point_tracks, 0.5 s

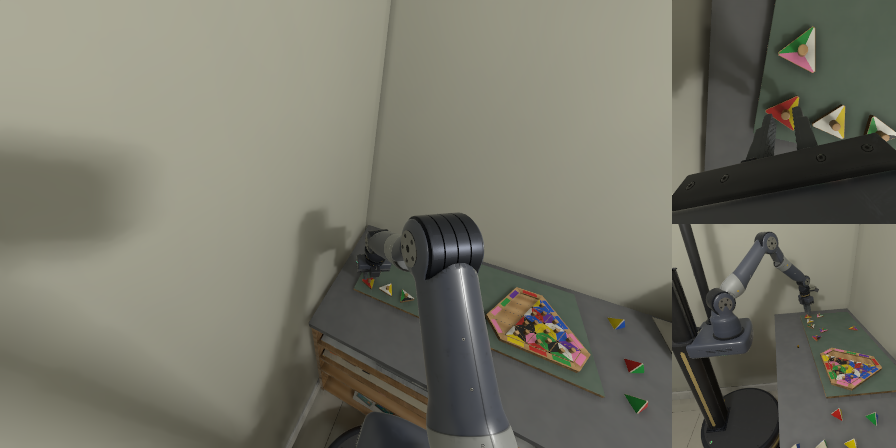R 127 194 860, 0 63 77, 100 -3 3, 24. Base. Camera 768, 0 -75 -66
0: (373.3, 258.3, 0.767)
1: (363.1, 275.0, 0.859)
2: (374.9, 274.6, 0.860)
base: (0.000, 0.000, 0.000)

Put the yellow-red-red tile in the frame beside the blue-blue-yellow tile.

0: (373.1, 260.8, 0.774)
1: (363.0, 277.1, 0.866)
2: (374.7, 276.7, 0.867)
